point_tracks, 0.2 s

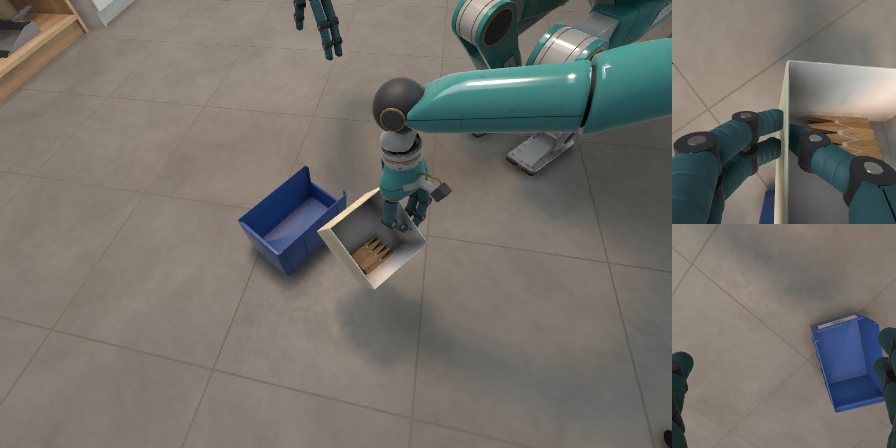R -44 -407 713, 6 55 83, 53 68 -50, 126, tips 0 -75 146, 12 74 147, -12 74 147. L 130 -2 608, 19 66 72, -76 57 -32, 0, tips 0 7 145, 12 -7 146, -12 -7 146. Camera 763, -6 -55 -83
0: (307.3, -30.9, 0.613)
1: (298.5, 22.4, 0.749)
2: (332.5, 49.4, 0.677)
3: (0.000, -0.075, 0.146)
4: (0.012, 0.074, 0.147)
5: (-0.012, 0.074, 0.147)
10: (402.2, 171.8, 0.521)
11: (401.4, 225.1, 0.605)
12: (408.8, 219.0, 0.611)
13: (0.000, 0.007, 0.145)
14: (0.012, -0.007, 0.146)
15: (-0.012, -0.007, 0.146)

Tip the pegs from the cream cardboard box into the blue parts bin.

10: (382.1, 158.7, 0.537)
11: (379.6, 209.2, 0.628)
12: (386.6, 203.1, 0.635)
13: (0.000, -0.015, 0.132)
14: (0.012, 0.011, 0.137)
15: (-0.012, 0.010, 0.138)
